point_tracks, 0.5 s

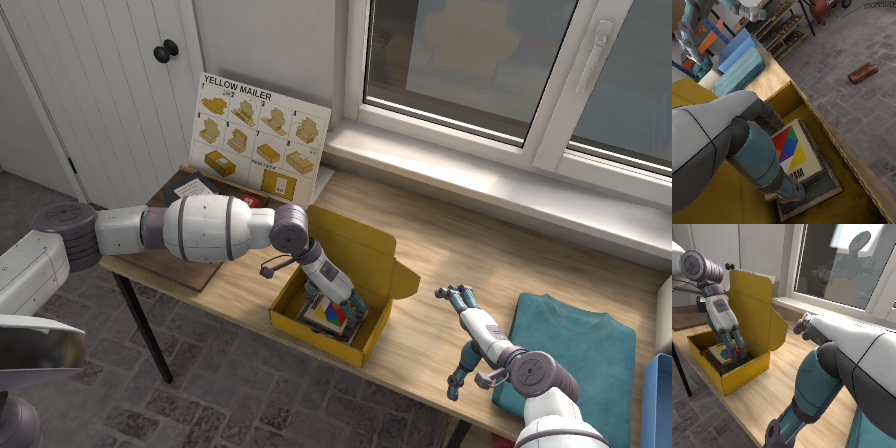R 218 245 1082, -47 41 78, 0 -88 47, 119, tips 21 -45 130, 30 159 131, 5 160 132. L -12 202 1261, -2 60 80, -88 -39 27, 95, tips 22 0 154, 30 -115 155, 6 -116 155. Base. Camera 1895, 3 -67 -75
0: (481.8, 327.5, 0.989)
1: (444.5, 377.1, 1.050)
2: (438.3, 309.9, 1.115)
3: (0.021, -0.045, 0.130)
4: (0.030, 0.159, 0.131)
5: (0.005, 0.160, 0.132)
10: (330.7, 282.1, 1.165)
11: (309.2, 297.4, 1.276)
12: (351.6, 318.0, 1.246)
13: (0.022, 0.000, 0.154)
14: (0.030, -0.115, 0.155)
15: (0.006, -0.116, 0.155)
base: (0.000, 0.000, 0.000)

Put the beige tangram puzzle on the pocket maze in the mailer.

0: (481.8, 327.7, 0.989)
1: (444.6, 377.2, 1.050)
2: (438.4, 310.0, 1.114)
5: (0.005, 0.161, 0.132)
10: (330.2, 287.4, 1.181)
11: (309.0, 301.9, 1.293)
12: (351.5, 322.5, 1.261)
13: (0.022, 0.001, 0.154)
14: (0.030, -0.116, 0.155)
15: (0.006, -0.117, 0.155)
